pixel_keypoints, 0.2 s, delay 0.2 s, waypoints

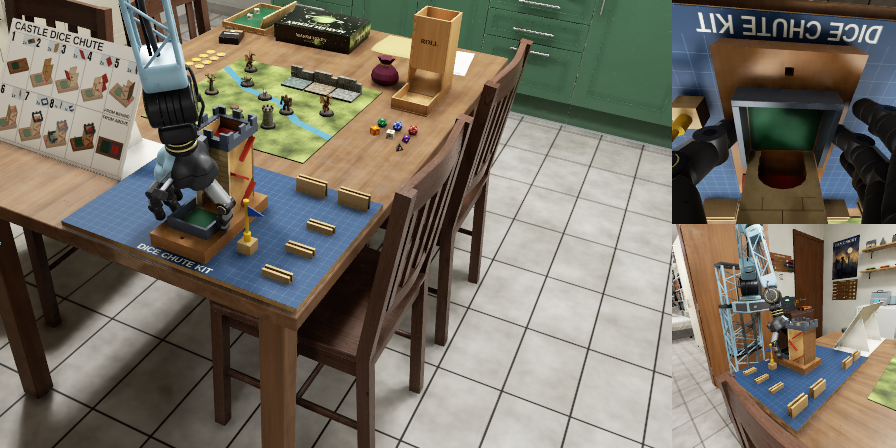R -274 -22 1389, 3 67 74, -90 -31 31, 89, tips 0 -56 176, 30 75 178, 0 56 181, -30 74 178. Base. Camera 855, 5 -82 -57

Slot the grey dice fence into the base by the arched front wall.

R352418501394500496333467505t500481500i500500500m500521497r500500500 B500500500
